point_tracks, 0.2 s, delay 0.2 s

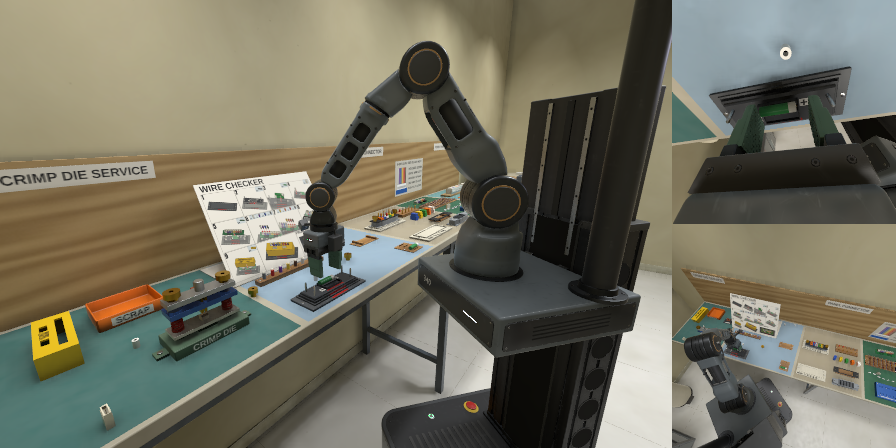R -26 111 781, 4 96 27, 68 -22 70, 56. Base. Camera 366, -3 -97 -26
0: (322.6, 221.2, 0.749)
1: (314.2, 271.2, 0.755)
2: (335.1, 261.6, 0.808)
base: (0.000, 0.000, 0.000)

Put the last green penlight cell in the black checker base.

0: (347.9, 204.8, 0.798)
1: (339.3, 252.1, 0.802)
2: (358.5, 243.8, 0.859)
